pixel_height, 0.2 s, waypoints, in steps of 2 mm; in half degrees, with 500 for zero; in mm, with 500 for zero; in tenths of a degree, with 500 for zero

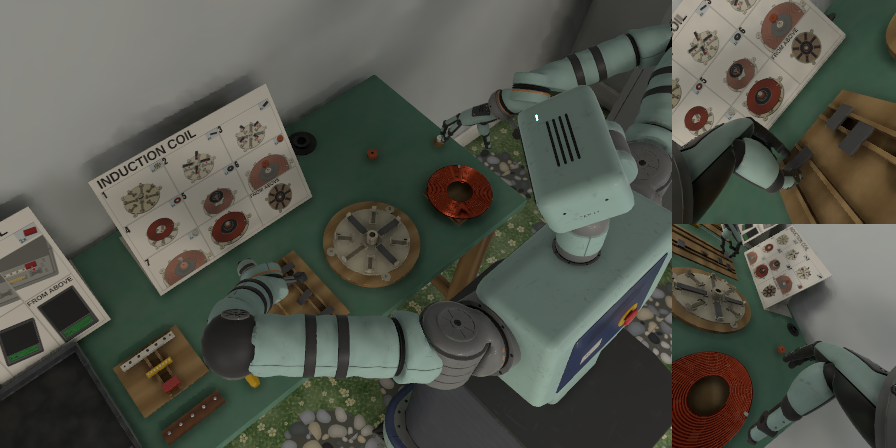R 296 1050 887, 0 100 0, -97 0 26, 81, tips 13 -10 103, 20 89 104, 5 90 105. L -176 1172 583, 0 100 0, 57 0 -82, 10, tips 13 -23 104, 13 -55 105, 6 -36 62. Base. Camera 1960, 0 84 53, 100 0 0

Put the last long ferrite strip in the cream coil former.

R465140455t500500500m500500500 L254286391500500500498t500500501i500501500m500500501 B500500500
